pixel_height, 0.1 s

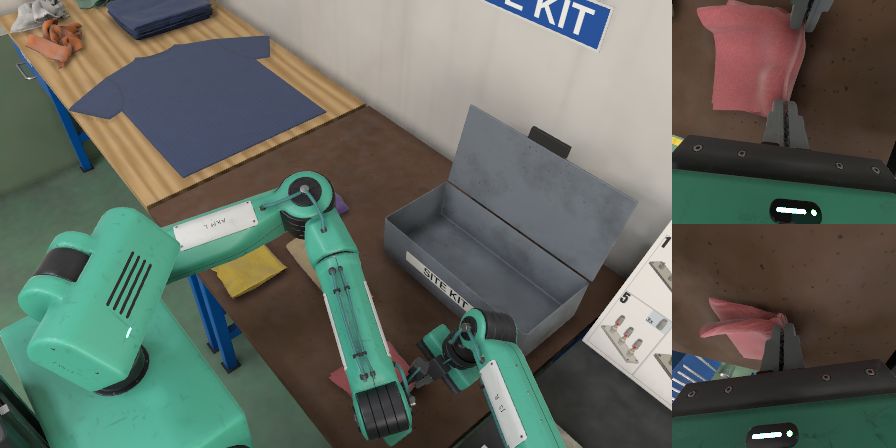R 140 981 542, -46 88 8, 57 36 -74, 2. L 60 979 483, 3 89 46, 57 36 -73, 3. Base. Camera 1012, -1 71 70, 100 2 0

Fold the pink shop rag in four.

R421381026502500501498 L381410028502501501497 B500500500
